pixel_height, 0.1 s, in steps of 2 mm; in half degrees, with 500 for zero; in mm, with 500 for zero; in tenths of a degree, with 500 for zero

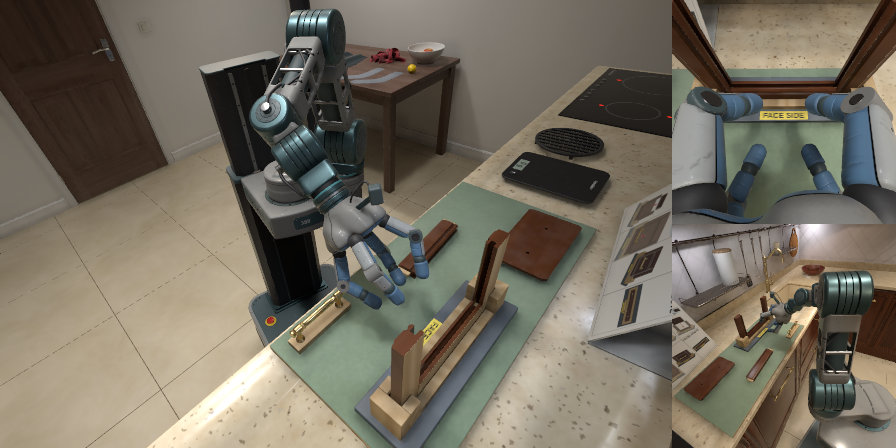R 56 437 370, 53 66 -53, -83 53 -17, 69, tips 0 -44 157, 44 0 157, 0 44 157, -44 0 157. Base. Camera 1500, -6 63 77, 100 9 0

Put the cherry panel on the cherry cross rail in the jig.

R396281532499498503507t500495500i505500500m500505500r495500500 B500500500
